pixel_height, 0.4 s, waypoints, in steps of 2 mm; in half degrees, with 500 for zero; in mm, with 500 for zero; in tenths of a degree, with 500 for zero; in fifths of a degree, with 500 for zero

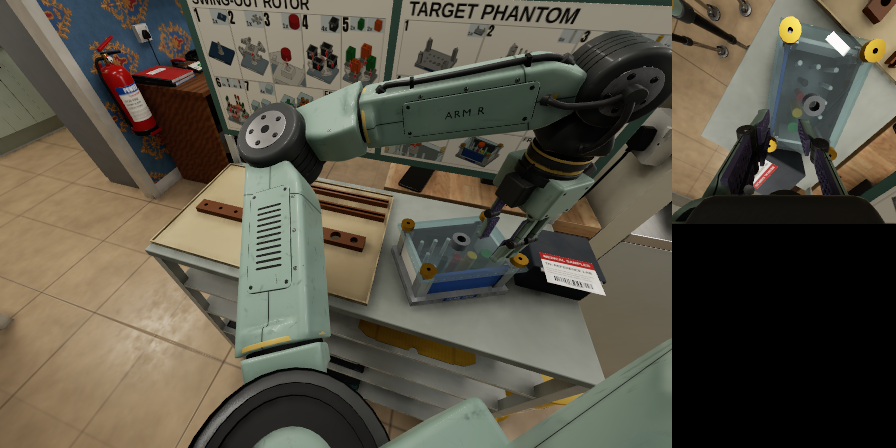R 268 333 275, 1 100 1, -32 -1 95, 36. Base. Head -23 47. Camera 1347, 0 73 68, 100 0 0

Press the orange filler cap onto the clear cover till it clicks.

R435228513499464501515 B500500500
